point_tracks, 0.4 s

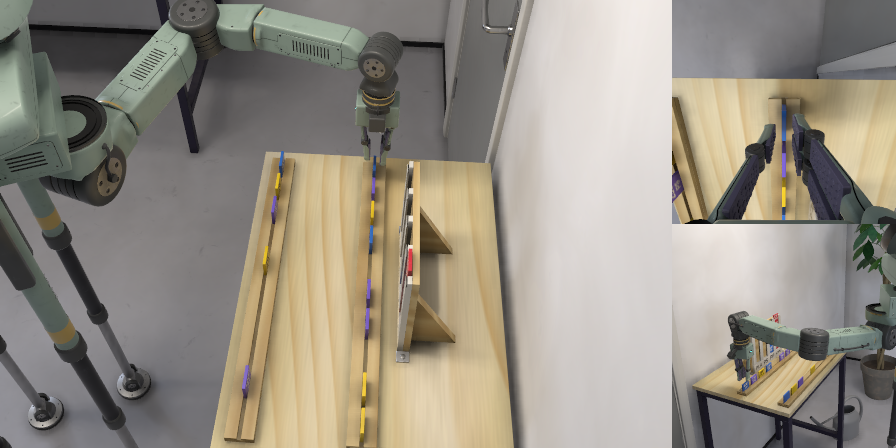R 82 -151 1502, 0 63 78, 100 5 -5, 20. Base. Camera 1156, 0 -63 -78
0: (376.8, 107.7, 1.408)
1: (364.7, 150.4, 1.503)
2: (383.9, 151.3, 1.501)
base: (0.000, 0.000, 0.000)

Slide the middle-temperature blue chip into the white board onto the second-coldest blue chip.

0: (376.3, 117.2, 1.427)
1: (364.5, 158.9, 1.521)
2: (383.4, 159.8, 1.520)
